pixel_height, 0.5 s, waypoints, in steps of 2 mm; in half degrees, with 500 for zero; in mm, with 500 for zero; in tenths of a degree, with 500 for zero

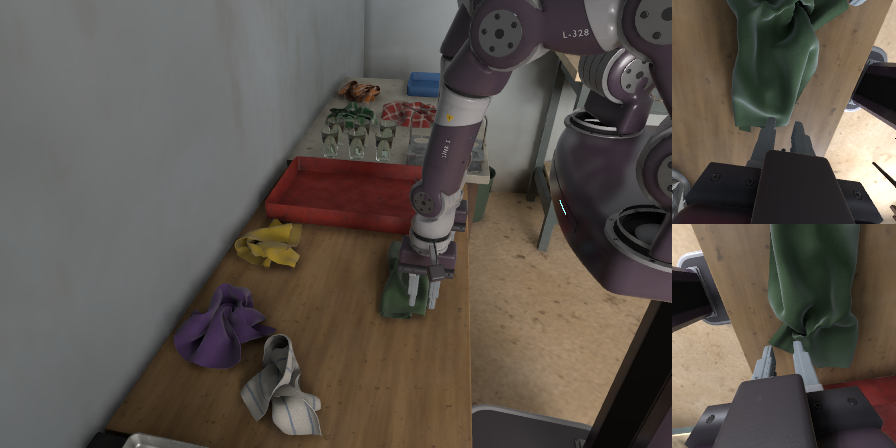R 206 602 807, 0 100 0, -98 0 22, 28. L 152 599 661, 0 100 1, 97 1 -23, 25. Base. Camera 1419, -1 55 84, 100 2 0

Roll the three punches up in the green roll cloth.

R436261398500500500500 L421305400500500500500 B500500500
